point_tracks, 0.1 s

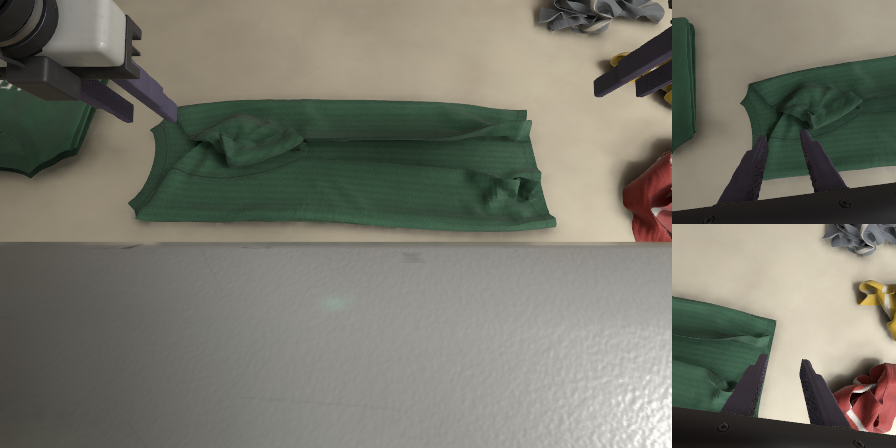R 381 -183 428, 0 7 100, 100 0 0, 45. L -239 -143 410, 0 7 100, 100 0 0, 45. Base. Head 0 66. Camera 1301, 0 -41 -91
0: (738.3, 20.3, 0.308)
1: (600.5, 83.5, 0.428)
2: (649.9, 83.4, 0.428)
10: (66.8, 53.1, 0.291)
11: (170.7, 108.9, 0.410)
12: (119.4, 109.1, 0.410)
base: (0.000, 0.000, 0.000)
head: (0.000, 1.149)

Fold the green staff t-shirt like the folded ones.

0: (735.5, 19.8, 0.310)
1: (599.3, 83.2, 0.430)
2: (648.4, 83.2, 0.430)
10: (68.7, 52.2, 0.293)
11: (171.6, 108.4, 0.412)
12: (120.5, 108.6, 0.412)
base: (0.041, 0.000, 0.000)
